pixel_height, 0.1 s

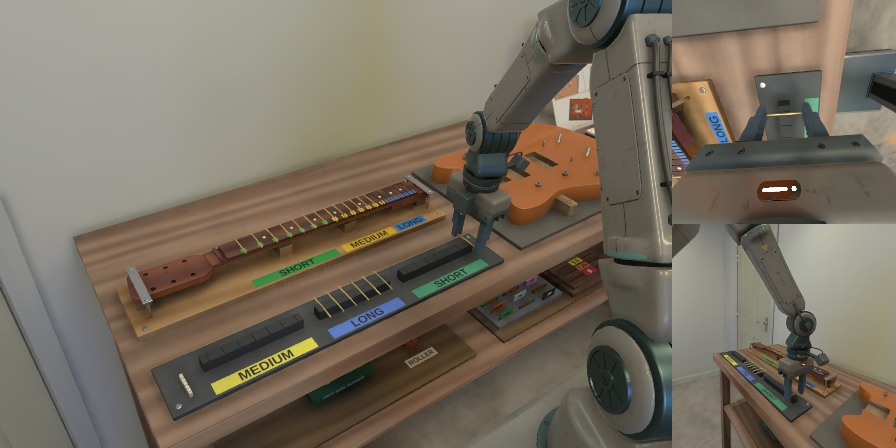R 269 622 812, 0 100 1, 55 1 -84, 50. Base. Camera 650, 2 59 81, 100 -3 0

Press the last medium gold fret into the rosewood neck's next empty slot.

R462225050500500500490 B500500500
